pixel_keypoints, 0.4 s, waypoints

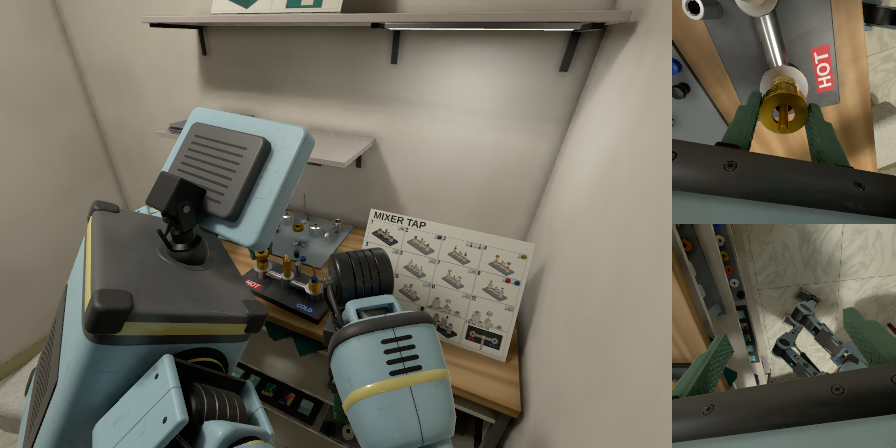R 27 247 508, -2 86 51, -30 48 -83, 110. L -232 89 981, -1 86 51, -84 26 -47, 43. Base. Camera 687, 1 -86 -51

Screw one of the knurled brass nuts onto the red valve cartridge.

R519649501 L421500511417554512433545510 B500500500
